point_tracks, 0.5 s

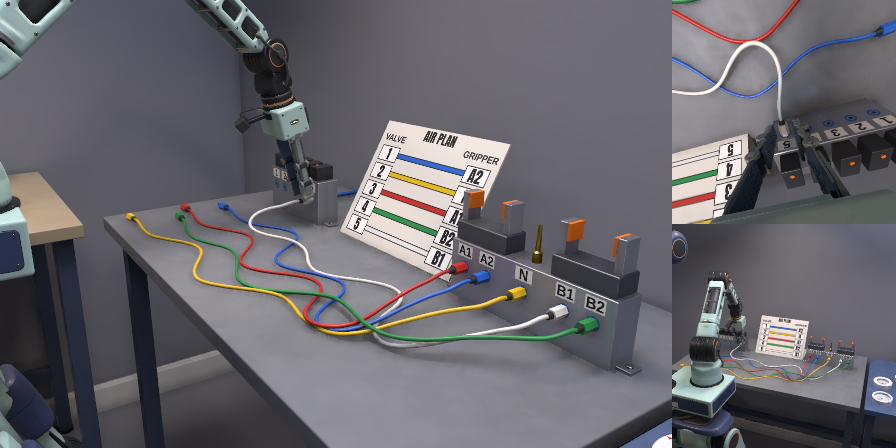R -74 -78 1333, 22 87 44, -55 -26 79, 30. Base. Camera 422, 0 -95 -31
0: (285.7, 132.8, 1.280)
1: (305.9, 188.5, 1.313)
2: (294.0, 183.5, 1.352)
base: (0.000, 0.000, 0.000)

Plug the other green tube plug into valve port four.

0: (261.8, 116.9, 1.270)
1: (283.0, 172.3, 1.313)
2: (266.4, 168.8, 1.344)
